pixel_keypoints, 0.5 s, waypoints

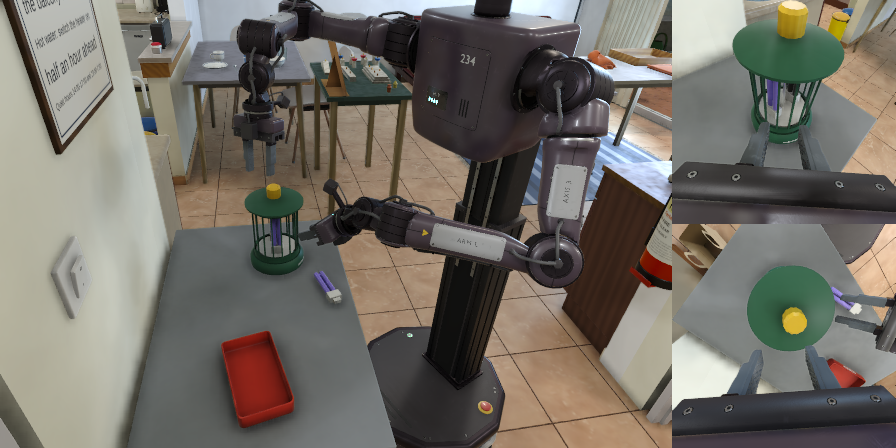R -180 -132 1052, -4 91 41, 87 23 -43, 50. L -64 19 1077, -66 19 73, 62 -42 67, 34. Base. Camera 746, 3 -83 -55

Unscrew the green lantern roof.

R434354502430416525443434508 L506495502480502501465517500 B500500500
